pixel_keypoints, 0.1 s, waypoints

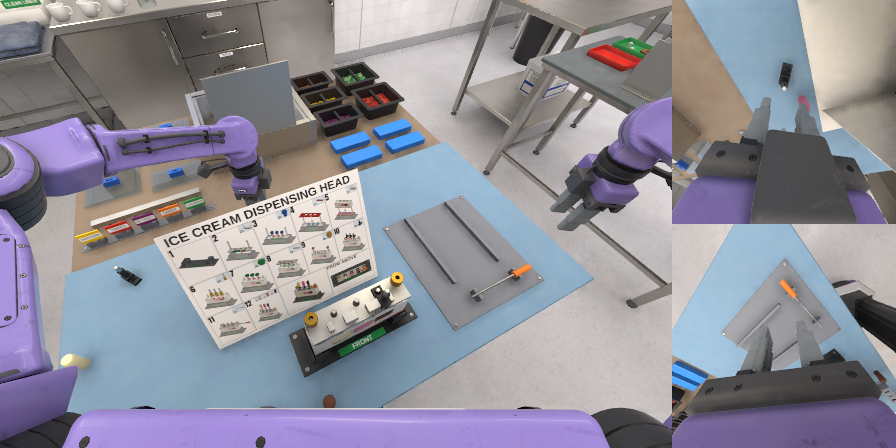R 465 -16 572, -1 58 81, -13 80 -58, 36. L -197 -48 719, 0 58 81, -6 81 -58, 38. Base. Head 0 55. Camera 694, 0 -58 -82

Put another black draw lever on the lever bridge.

R772446630722485606737514613 L416442561424501556429475553 B500500500 E500499
